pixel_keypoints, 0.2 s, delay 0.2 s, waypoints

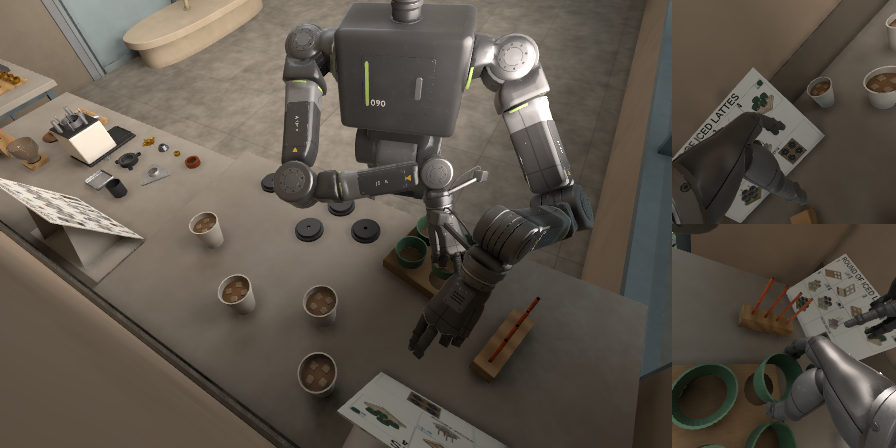R 265 85 831, 9 62 78, 23 74 -63, 72, tips 15 5 124, 24 92 125, 7 92 125, -10 40 64, -22 39 59. L 184 189 646, 8 62 78, 72 -58 38, 96, tips 15 9 124, 24 -103 125, 6 -103 126, -10 -41 66, -21 -39 59. Base. Camera 847, -9 -62 -78

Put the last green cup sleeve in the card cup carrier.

R617513520601536515616579522t500502500i500500500m500499500l500500500 L609607501618621499578685501t500500500i500500500m500500500r500500500l500500498 B500500500
